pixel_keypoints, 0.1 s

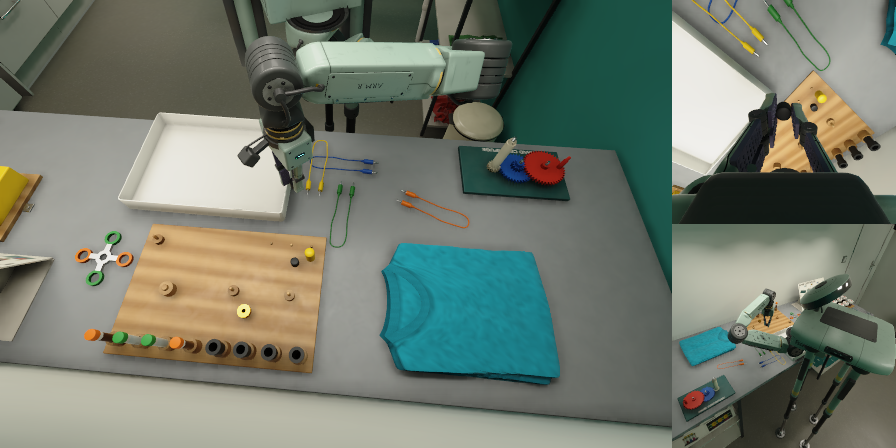R -85 -90 631, -1 44 90, 58 73 -35, 18. Base. Camera 720, 0 -44 -90

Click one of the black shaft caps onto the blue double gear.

R489361515488418508494427518 B500500500
